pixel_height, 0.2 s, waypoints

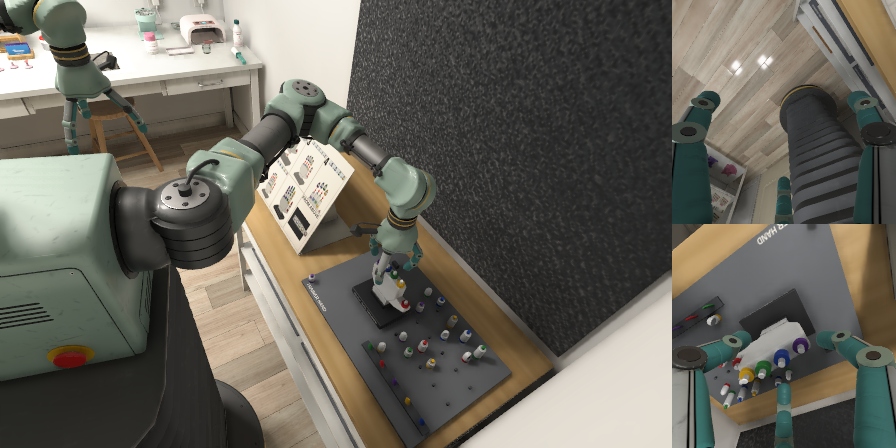R 194 672 531, 2 100 -1, 47 0 88, 80, tips 0 -48 146, 42 24 146, -41 24 146. L -469 484 709, 0 100 0, 96 0 27, 142, tips 0 82 147, 71 -41 147, -71 -41 147. Base. Camera 820, 8 71 70, 99 -11 0

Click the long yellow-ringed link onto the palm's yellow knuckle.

R390258176500500500483t500512500i490494500m510494500 L101128336500500500500 B500500500
